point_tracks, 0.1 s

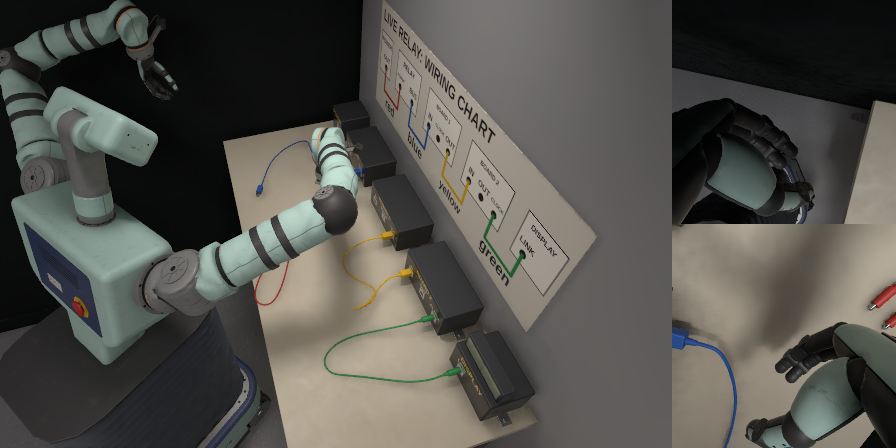R -28 -170 1224, 3 -38 93, -28 89 37, 46, tips 12 10 104, 18 68 105, 4 69 105. L -454 -367 1172, 64 59 49, 73 -27 -63, 24, tips 13 -21 105, 18 -58 105, 3 -58 106. Base. Camera 926, -1 -65 -76
0: (322.8, 175.4, 1.112)
1: (328.3, 153.1, 1.211)
2: (322.0, 174.7, 1.236)
3: (0.012, 0.010, 0.104)
4: (0.018, 0.068, 0.105)
5: (0.004, 0.069, 0.105)
10: (132.2, 55.8, 1.114)
11: (174.1, 86.3, 1.158)
12: (166.3, 93.7, 1.186)
13: (0.013, -0.021, 0.105)
14: (0.018, -0.058, 0.105)
15: (0.003, -0.058, 0.106)
base: (0.000, 0.000, 0.000)

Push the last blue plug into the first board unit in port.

0: (312.8, 170.3, 1.108)
1: (323.3, 153.0, 1.213)
2: (314.6, 174.1, 1.232)
5: (0.003, 0.069, 0.105)
10: (131.8, 55.8, 1.113)
11: (173.7, 86.3, 1.158)
12: (166.0, 93.7, 1.185)
15: (0.003, -0.058, 0.105)
